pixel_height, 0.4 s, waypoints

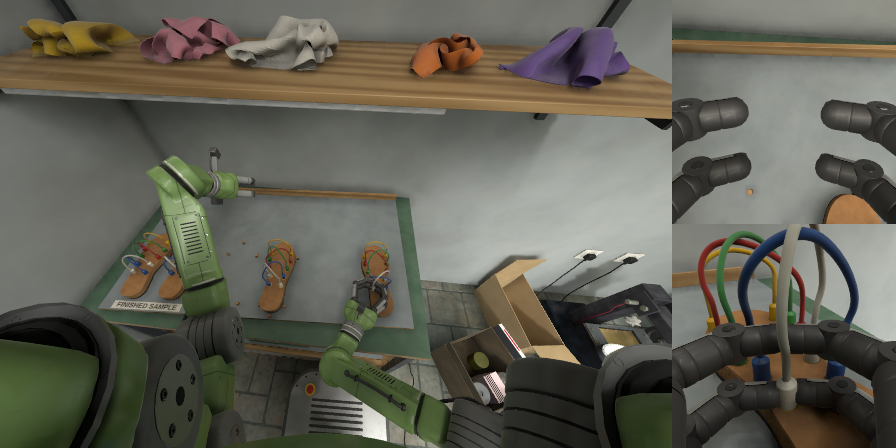R 123 663 294, 49 4 87, 87 -1 -49, 0, tips 19 -5 129, 18 4 129, -18 11 129, -18 -9 127. L -296 466 514, 5 71 71, 100 0 -6, 38, tips 18 27 131, 18 -27 131, -18 -27 130, -18 28 131. Base. Camera 724, 0 78 62, 100 0 0

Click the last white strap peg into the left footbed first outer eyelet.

R374281062500501500519t500486502i500516502m500507501r500490503 L238186257500500500501i500499500m500500500r500501500 B500500500
